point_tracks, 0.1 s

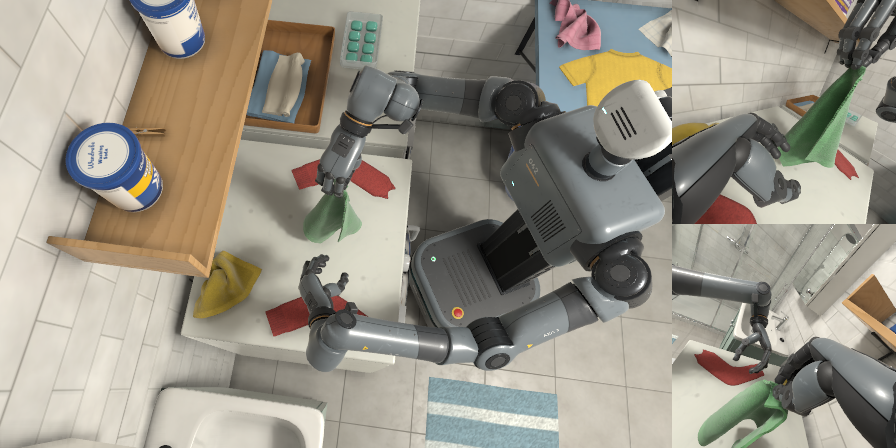R 9 -81 989, -8 45 89, -54 73 -42, 0, tips 21 42 122, 25 60 125, 6 56 124, -13 51 121. L -7 108 1087, 46 -37 81, 80 56 -20, 42, tips 16 -17 123, 26 -76 125, 6 -76 125, -15 -76 121. Base. Camera 2095, 0 -33 -94
0: (344.7, 152.5, 0.882)
1: (341.7, 182.0, 0.993)
2: (336.7, 188.5, 0.985)
3: (0.021, 0.042, 0.122)
4: (0.025, 0.060, 0.125)
5: (0.006, 0.056, 0.124)
6: (-0.013, 0.051, 0.121)
10: (306.3, 293.5, 0.990)
11: (342.8, 276.3, 1.081)
12: (321.7, 261.0, 1.094)
13: (0.016, -0.017, 0.123)
14: (0.026, -0.076, 0.125)
15: (0.006, -0.076, 0.125)
16: (-0.015, -0.076, 0.121)
base: (0.000, 0.000, 0.000)

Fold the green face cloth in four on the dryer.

0: (344.8, 154.6, 0.890)
1: (341.7, 183.7, 1.001)
2: (336.8, 190.1, 0.993)
3: (0.021, 0.065, 0.110)
4: (0.023, 0.041, 0.118)
5: (0.006, 0.049, 0.120)
10: (300.2, 287.4, 1.003)
11: (339.3, 268.7, 1.086)
12: (318.0, 252.5, 1.099)
14: (0.026, -0.077, 0.125)
15: (0.006, -0.078, 0.125)
16: (-0.015, -0.077, 0.121)
